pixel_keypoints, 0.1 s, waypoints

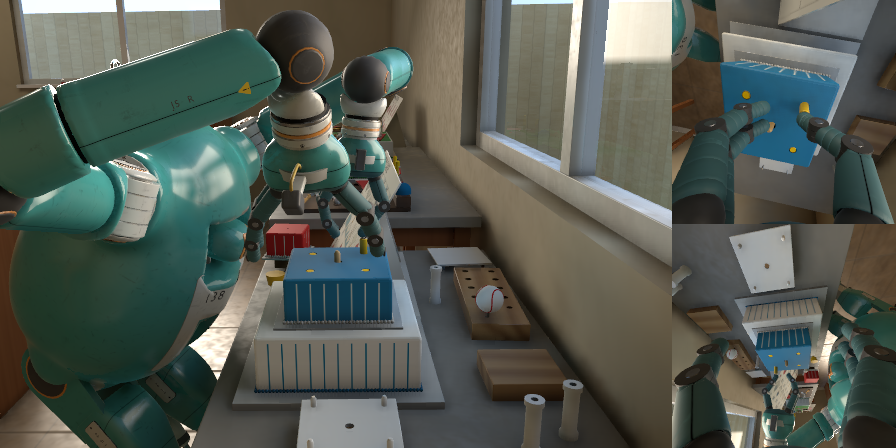R -24 24 697, 6 77 64, -99 -1 10, 126, tips 0 -72 145, 12 71 147, -12 71 147. L 22 6 980, -10 97 24, 99 8 11, 29, tips 0 23 145, 12 -23 146, -12 -24 147. Base. Camera 474, -2 -97 -26

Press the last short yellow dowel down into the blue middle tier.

R469400500543530500414528500t500500500i500500500m500500500 L521421507529531508497528507t500503501i500499500m500500500 B500501500
